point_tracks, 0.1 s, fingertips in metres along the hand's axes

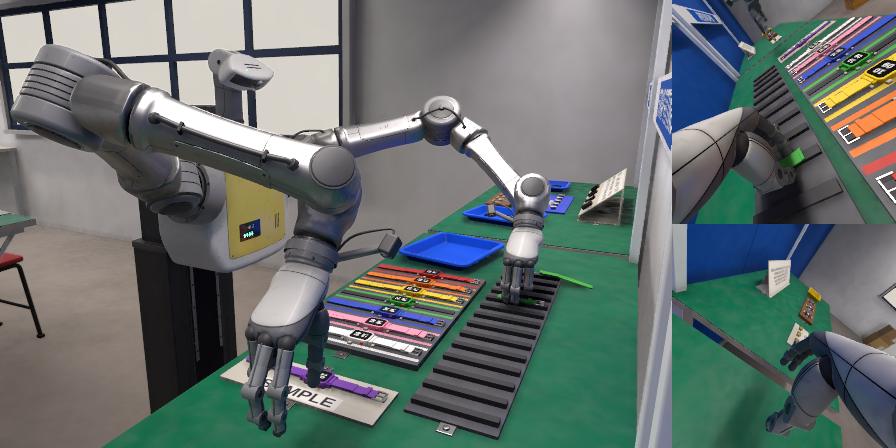R -46 196 597, 1 97 25, -48 22 -85, 77, tips 11 4 134, 26 98 136, 7 98 136, -11 43 71. L 381 155 1139, 1 97 25, 41 -23 88, 17, tips 16 -34 134, 25 -67 135, 7 -67 135, -11 -44 70. Base. Camera 444, -1 -97 -24
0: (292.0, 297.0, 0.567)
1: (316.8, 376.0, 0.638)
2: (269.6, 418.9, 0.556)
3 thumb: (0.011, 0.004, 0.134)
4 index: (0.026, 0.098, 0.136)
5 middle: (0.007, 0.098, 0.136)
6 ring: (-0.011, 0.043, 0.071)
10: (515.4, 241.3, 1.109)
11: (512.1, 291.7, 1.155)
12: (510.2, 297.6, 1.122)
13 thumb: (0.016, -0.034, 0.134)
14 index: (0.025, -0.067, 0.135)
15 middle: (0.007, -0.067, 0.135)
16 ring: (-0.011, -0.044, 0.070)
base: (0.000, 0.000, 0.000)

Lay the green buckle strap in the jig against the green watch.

0: (292.0, 297.0, 0.567)
1: (316.8, 375.9, 0.638)
2: (269.5, 419.0, 0.555)
3 thumb: (0.012, 0.005, 0.134)
6 ring: (-0.011, 0.044, 0.071)
10: (515.0, 239.6, 1.108)
11: (511.4, 291.4, 1.147)
12: (510.3, 294.7, 1.129)
13 thumb: (0.017, -0.044, 0.131)
14 index: (0.025, -0.063, 0.134)
15 middle: (0.007, -0.062, 0.133)
16 ring: (-0.011, -0.044, 0.067)
